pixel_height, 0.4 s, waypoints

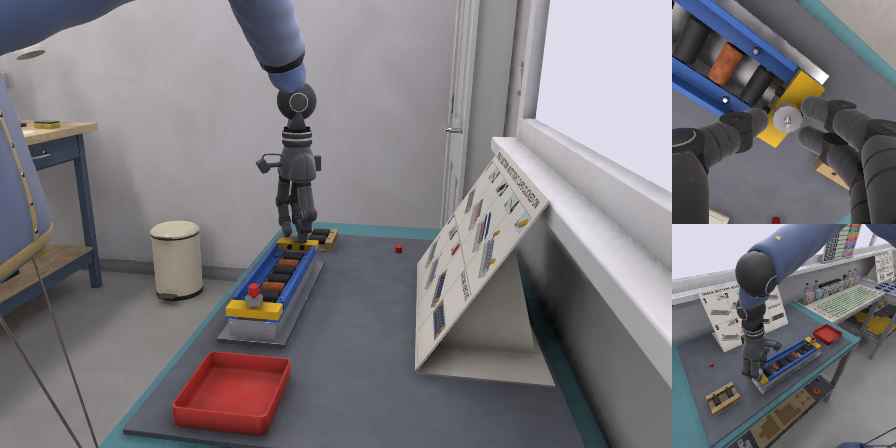R -75 346 1058, 0 100 1, -40 -1 91, 28, tips 0 -26 176, 15 24 179, -15 24 178. Base. Camera 442, 0 30 95, 100 -1 0

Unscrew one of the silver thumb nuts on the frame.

R296228096499584500499t500500500i500500500m500499500 B500500500
